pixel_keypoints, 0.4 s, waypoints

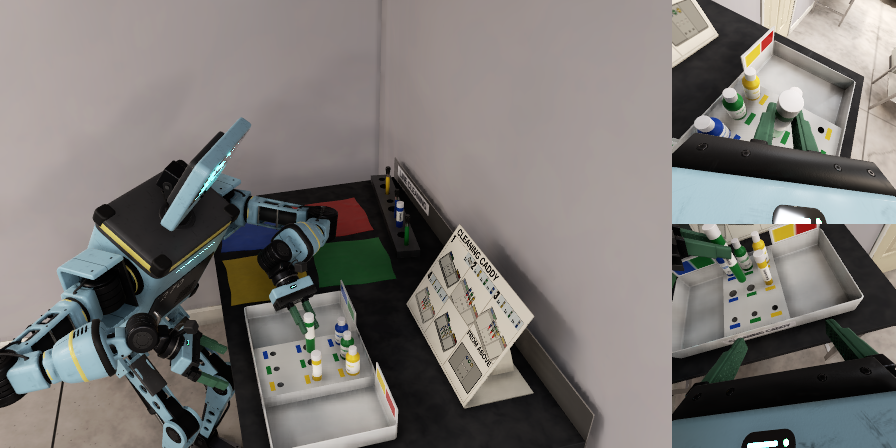R -271 338 1484, 77 46 44, 17 51 -84, 110. L -68 261 1596, 45 84 -29, -84 30 -45, 23. Base. Camera 1216, -2 -85 -53

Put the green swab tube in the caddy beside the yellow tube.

R341682500 L455602500469667501482659499 B500500500
